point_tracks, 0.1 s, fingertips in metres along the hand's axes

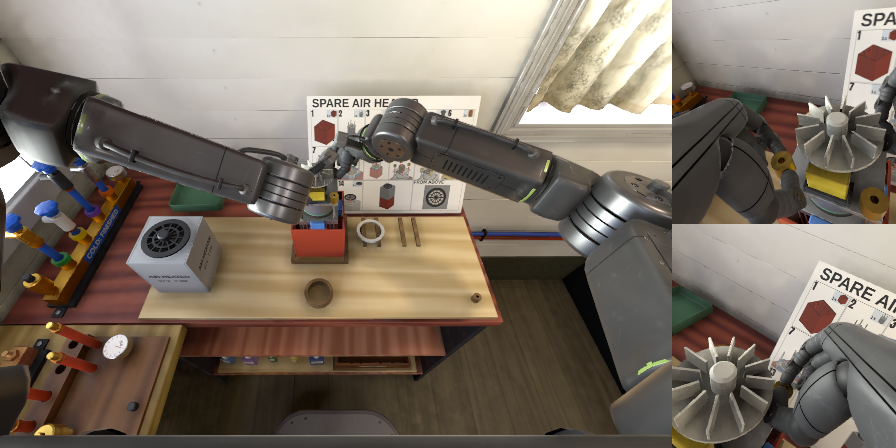R -7 -108 601, -42 61 67, -19 -78 60, 0, tips 16 31 90, 15 49 90, 5 37 62, -8 34 55, -18 33 50. L -71 -57 557, 33 27 90, 72 55 -43, 6, tips 15 -26 90, 15 -51 92, 6 -38 53, -9 -36 47, -18 -35 43. Base. Head 0 53. Camera 1431, 0 -61 -80
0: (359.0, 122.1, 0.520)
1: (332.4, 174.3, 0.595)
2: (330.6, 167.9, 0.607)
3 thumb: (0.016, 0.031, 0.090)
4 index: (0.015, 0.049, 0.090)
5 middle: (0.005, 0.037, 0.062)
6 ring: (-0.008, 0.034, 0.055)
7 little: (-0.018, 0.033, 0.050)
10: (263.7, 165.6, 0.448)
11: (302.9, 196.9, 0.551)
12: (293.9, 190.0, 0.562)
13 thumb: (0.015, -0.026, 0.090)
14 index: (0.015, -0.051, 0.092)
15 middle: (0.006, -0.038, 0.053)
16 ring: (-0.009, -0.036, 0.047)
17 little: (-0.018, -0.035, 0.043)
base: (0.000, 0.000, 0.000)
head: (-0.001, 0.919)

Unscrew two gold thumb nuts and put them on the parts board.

0: (351.6, 118.4, 0.544)
1: (335.3, 176.7, 0.604)
2: (328.9, 171.9, 0.613)
3 thumb: (0.014, 0.031, 0.091)
4 index: (0.015, 0.049, 0.092)
10: (263.9, 165.3, 0.450)
11: (301.9, 195.9, 0.554)
12: (295.0, 190.7, 0.563)
13 thumb: (0.016, -0.036, 0.086)
14 index: (0.017, -0.041, 0.086)
16 ring: (-0.009, -0.035, 0.048)
base: (0.000, 0.000, 0.001)
